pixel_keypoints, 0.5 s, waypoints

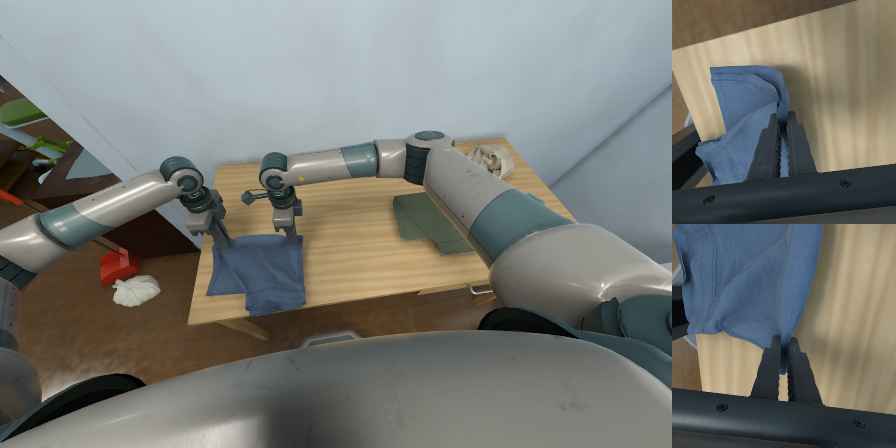R -136 48 713, 1 65 76, -5 -76 65, 9. L -347 59 706, 1 65 76, -9 -75 65, 8. Base. Head -9 57. Camera 1525, 0 -54 -84

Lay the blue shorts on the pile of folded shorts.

R444441143454502208454492203 L330457118363507184361517188 B500500500
